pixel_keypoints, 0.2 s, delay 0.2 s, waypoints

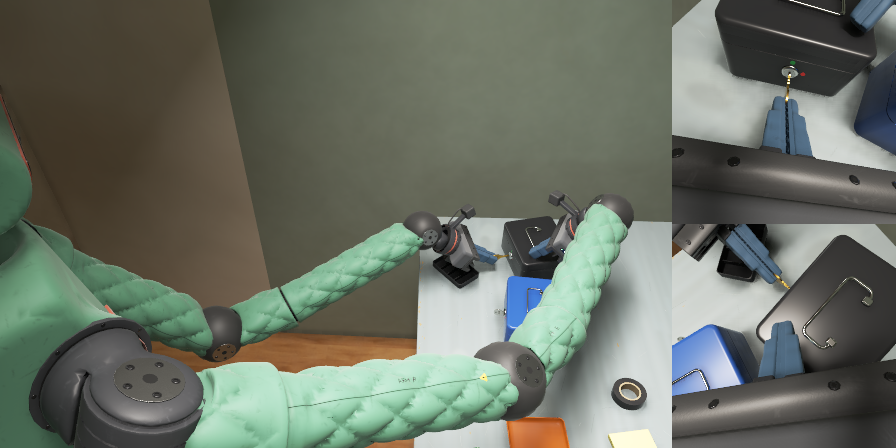R 453 64 1466, -46 39 79, 50 -62 60, 0. L 366 80 1539, 84 32 44, 13 67 -73, 1. Camera 1172, -7 -73 -68

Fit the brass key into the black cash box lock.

R736516505694552504698540506 L616526501654552502653545499
